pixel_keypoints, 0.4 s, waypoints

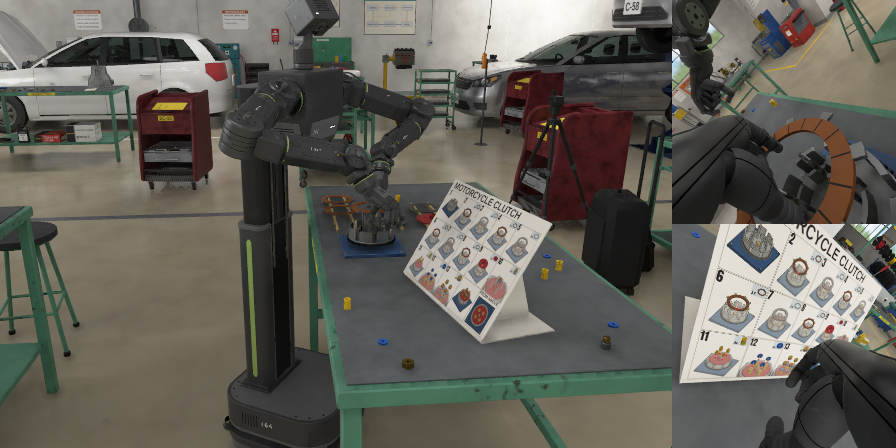R 133 12 1562, 0 95 32, 90 13 -41, 20, tips 14 17 90, 14 62 92, 5 37 62, -8 34 56, -18 33 50. L 114 -50 1856, -3 99 15, 26 -14 96, 43, tips 13 -4 106, 13 -84 105, 5 -36 63, -8 -34 56, -18 -33 51. Base. Camera 1504, 0 -95 -31

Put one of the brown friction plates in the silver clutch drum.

R550440500541504501557507499t500500500i500500500m500500499r500500499l500500500 L536429504538482513532488495t502526492i502468481m500500499l500500500 B500500500
